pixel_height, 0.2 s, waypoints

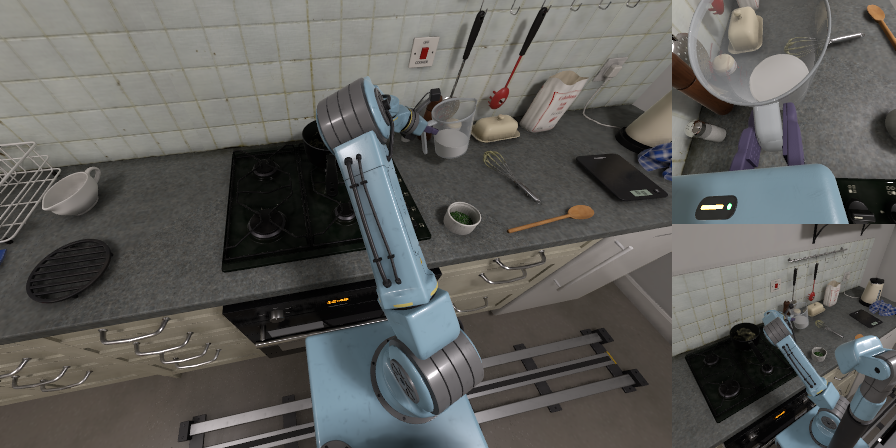R 294 440 697, 88 42 23, 28 -7 -96, 22. Base. Camera 597, 0 79 61, 100 0 0

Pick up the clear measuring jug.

R438129162493462502479 B500499500
